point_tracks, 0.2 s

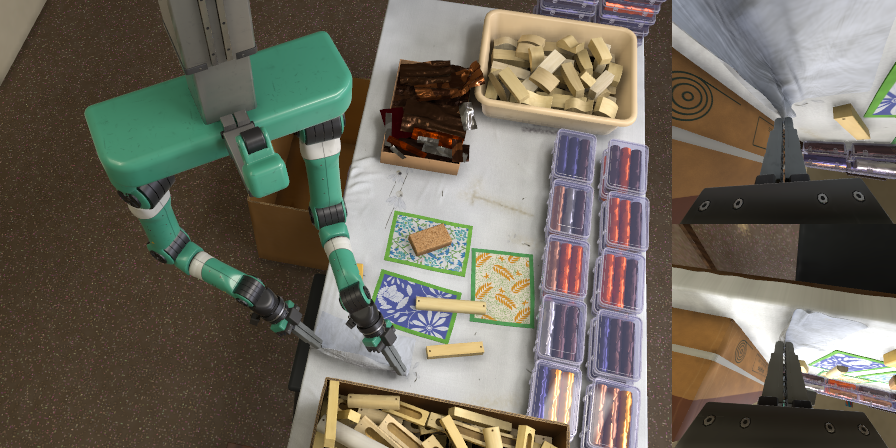R -50 308 1866, 66 60 45, 28 -76 59, 2. L 165 370 1834, 49 78 38, 55 -62 56, 2. Base. Camera 1845, 0 -48 -88
0: (283.5, 316.8, 1.811)
1: (314.4, 345.2, 1.859)
2: (316.9, 338.1, 1.872)
10: (377.6, 333.9, 1.788)
11: (401.6, 365.0, 1.840)
12: (397.4, 371.2, 1.828)
base: (0.000, 0.000, 0.000)

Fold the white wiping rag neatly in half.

0: (288.4, 294.2, 1.844)
1: (319.0, 325.9, 1.877)
2: (321.3, 320.1, 1.891)
10: (388.4, 312.2, 1.806)
11: (408.3, 346.4, 1.856)
12: (405.2, 351.6, 1.842)
